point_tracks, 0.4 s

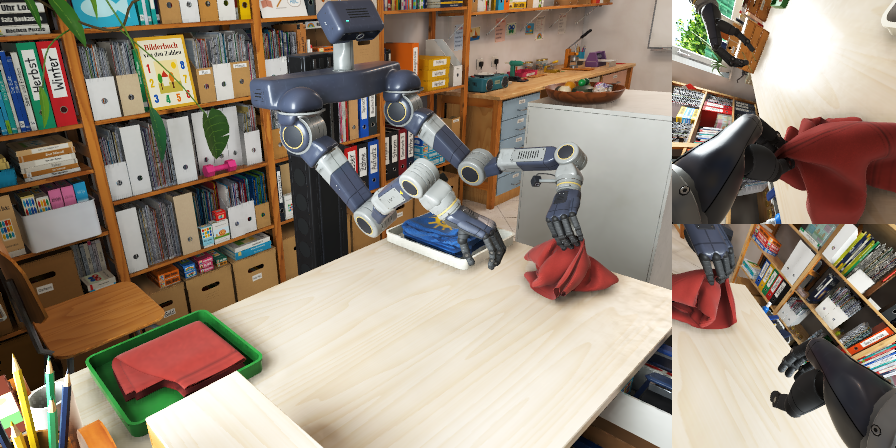R 329 81 1162, 18 92 34, 92 -4 -39, 30, tips 15 24 124, 21 69 125, 4 69 126, -13 70 122, -28 71 109. L 602 52 1342, 31 95 6, 75 -29 59, 0, tips 16 -38 125, 22 -53 126, 2 -51 125, -13 -47 121, -27 -49 109. Base. Camera 717, -5 -92 -38
0: (475.9, 209.3, 1.121)
1: (469.2, 258.9, 1.172)
2: (492.1, 258.6, 1.153)
3: (0.015, 0.024, 0.124)
4: (0.021, 0.069, 0.125)
5: (0.004, 0.069, 0.126)
6: (-0.013, 0.070, 0.122)
7: (-0.028, 0.071, 0.109)
10: (552.7, 199.1, 1.334)
11: (567.6, 241.7, 1.348)
12: (563.9, 244.1, 1.336)
13: (0.016, -0.038, 0.125)
14: (0.022, -0.053, 0.126)
15: (0.002, -0.051, 0.125)
16: (-0.013, -0.047, 0.121)
17: (-0.027, -0.049, 0.109)
base: (0.000, 0.000, 0.000)

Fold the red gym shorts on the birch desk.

0: (475.9, 209.3, 1.121)
1: (469.3, 258.9, 1.172)
2: (492.0, 258.6, 1.153)
5: (0.004, 0.070, 0.126)
7: (-0.028, 0.072, 0.109)
10: (551.1, 183.3, 1.319)
11: (566.2, 226.5, 1.333)
12: (562.4, 228.8, 1.321)
13: (0.019, -0.073, 0.107)
14: (0.019, -0.033, 0.117)
15: (0.004, -0.042, 0.120)
16: (-0.013, -0.046, 0.121)
